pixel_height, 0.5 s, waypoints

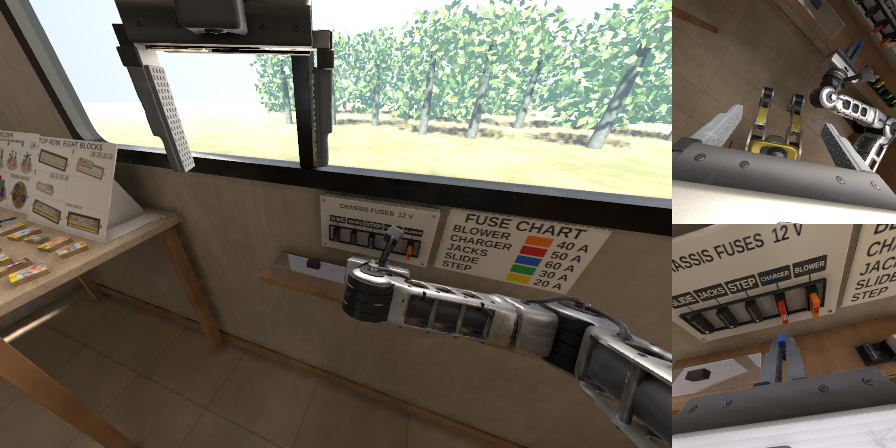R 105 341 391, 29 47 83, 94 0 -33, 8. L -73 47 203, 0 100 0, 99 0 13, 110. Base. Camera 459, 0 51 86, 100 0 0

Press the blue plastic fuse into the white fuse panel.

R350252120539499487492 L252152411
